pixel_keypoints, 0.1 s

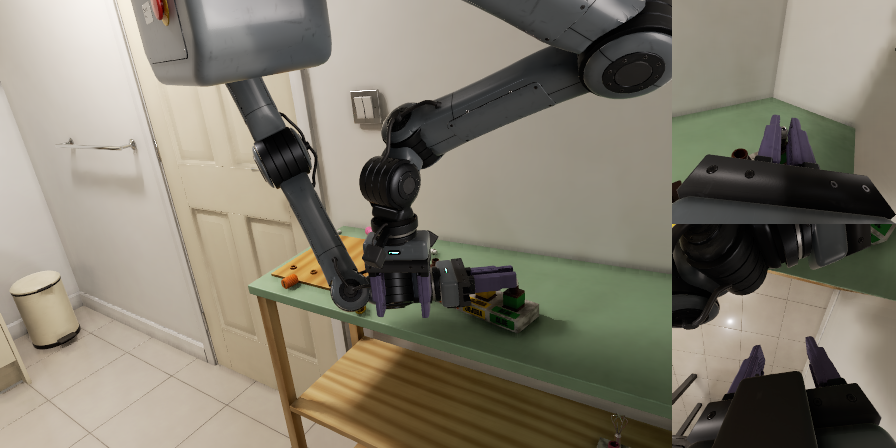R 107 132 778, 14 92 36, 96 -3 -29, 60. L 310 95 882, 98 -12 -13, -8 37 -92, 14. Base. Camera 538, -14 -92 -36

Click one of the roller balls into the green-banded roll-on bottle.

R558519500 L602591503670588511667580497
